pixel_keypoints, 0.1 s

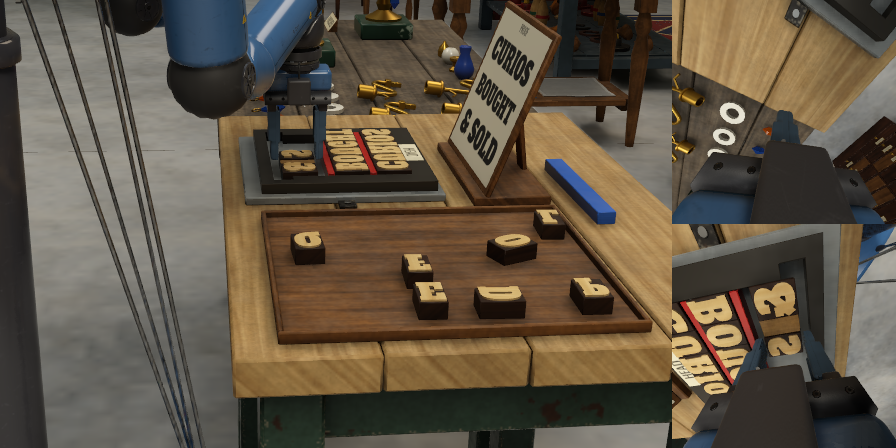R -58 -110 1642, -2 93 36, -99 2 -11, 54. L -77 -255 1906, -2 93 36, -91 13 -38, 0. Base. Camera 536, 2 -93 -36

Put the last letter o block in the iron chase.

R467246488492367489441368488 L454170500 B500500500
